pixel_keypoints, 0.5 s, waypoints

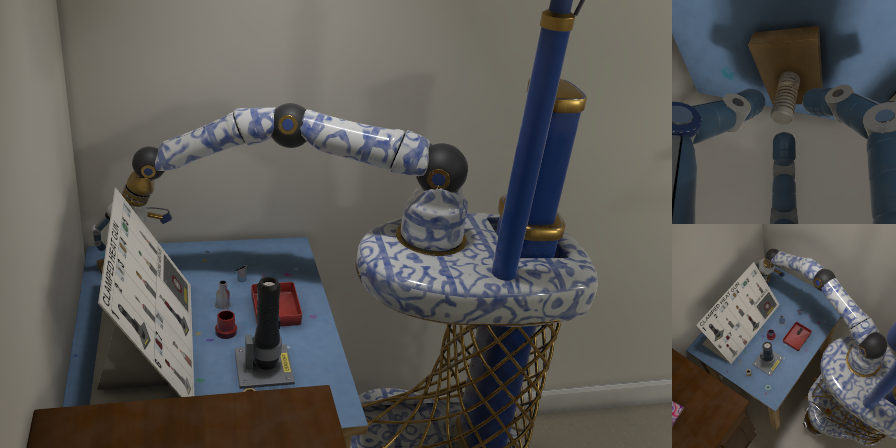R -527 55 1790, -46 75 47, -17 45 -88, 32, tips 0 -24 146, 21 12 146, -21 12 146. Base. Camera 1026, 7 -87 -49

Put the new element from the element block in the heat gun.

R295481502283531501274544504t500504500i496498500m504498500
